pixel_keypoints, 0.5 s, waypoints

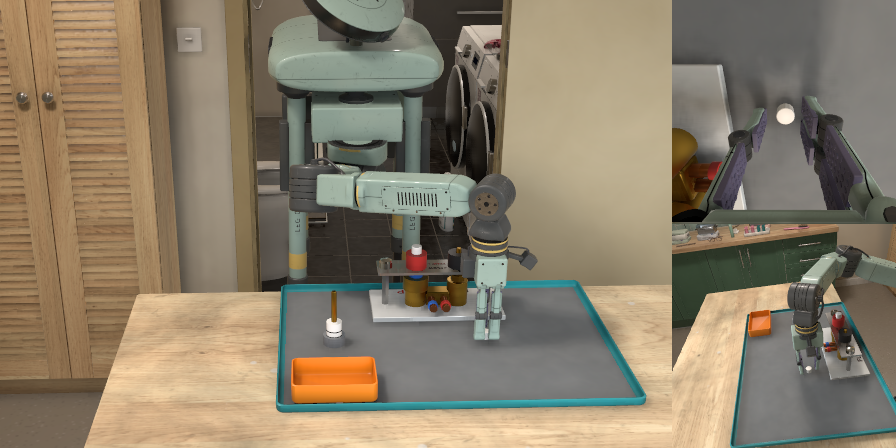R 270 181 1776, 0 92 39, 3 39 -92, 36. Base. Camera 879, 0 -92 -38

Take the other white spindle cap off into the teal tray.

R610441509606523508610542508 B500500500
